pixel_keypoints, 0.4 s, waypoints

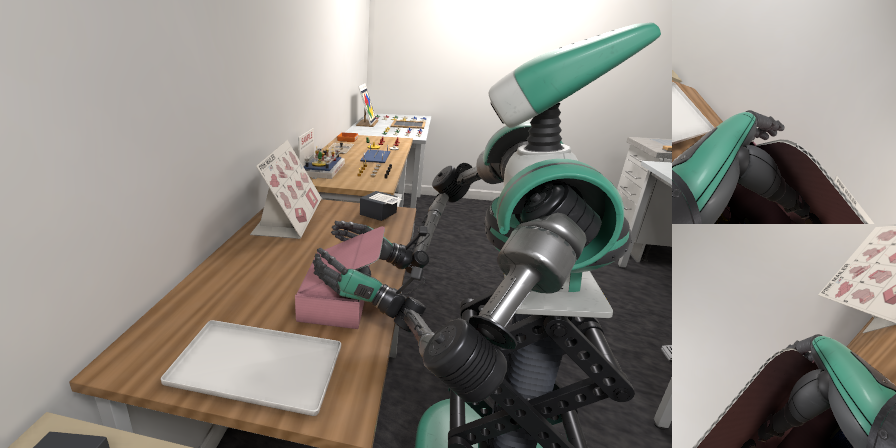R 34 37 1142, -78 1 -62, -50 -61 62, 96, tips 14 -14 122, 21 104 125, 4 105 125, -12 102 122, -26 104 102. L 9 78 1043, -41 -57 72, 84 8 54, 96, tips 14 14 122, 21 -104 125, 4 -104 125, -12 -105 122, -27 -105 101. Base. Camera 1437, 1 -92 -40

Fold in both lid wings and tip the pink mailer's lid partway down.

R534504495512522498493489493t501513504i500494501m500494500r500494500l498499501 L514575496510529494474529499t501488503i499504501m500502500r500506500l499503501 B500500500
